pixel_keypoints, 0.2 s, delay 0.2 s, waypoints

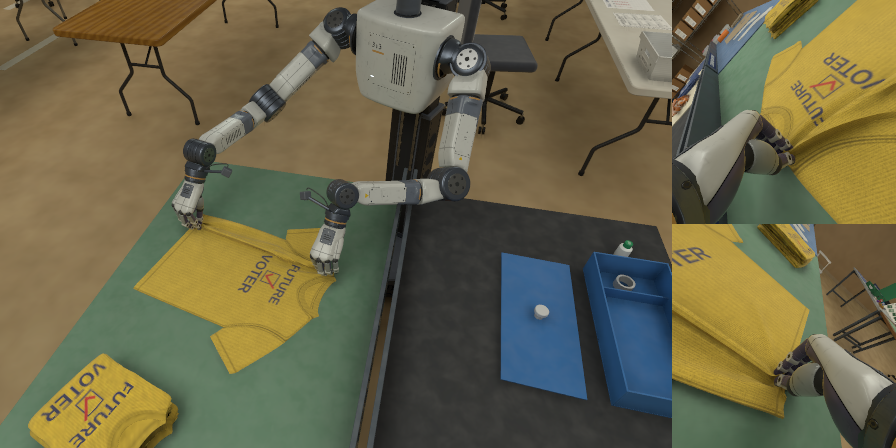R -422 1 1333, 1 70 72, -41 65 -63, 0, tips 15 41 125, 22 53 126, 4 52 126, -12 47 122, -28 49 110. L -39 122 1210, 0 70 71, 41 -65 64, 0, tips 16 -38 126, 21 -52 126, 3 -50 126, -12 -47 122, -28 -49 110. Camera 1769, 0 -70 -71

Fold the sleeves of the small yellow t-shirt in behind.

R349440479361483480357489480t506545474i496475487m501486492r500501500l500500500 L483505477487547479483555478t506453472i496527486m503514492r500500500l500500500
